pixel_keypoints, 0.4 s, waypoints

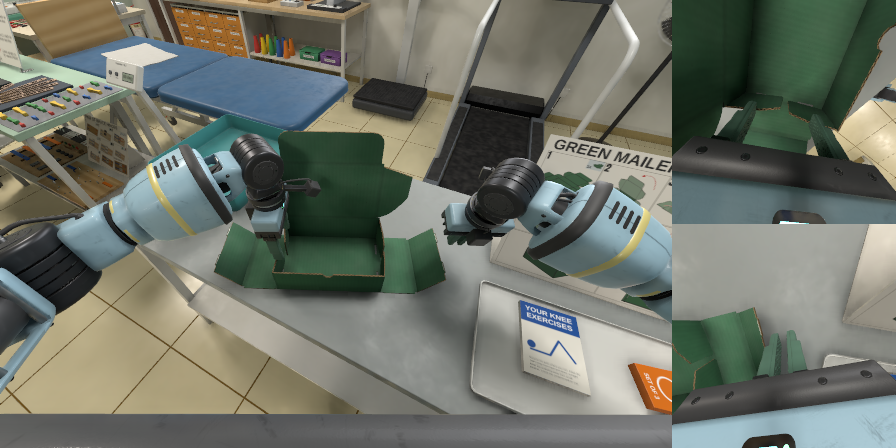R 267 34 598, 2 42 91, 100 3 -3, 10. L -121 33 598, 4 64 76, -4 76 -64, 74. Base. Head 0 49. Camera 555, 0 -66 -75

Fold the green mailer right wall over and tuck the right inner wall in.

R607511600585541582595540583 L434472518441556511449501518 B500500500 E499500
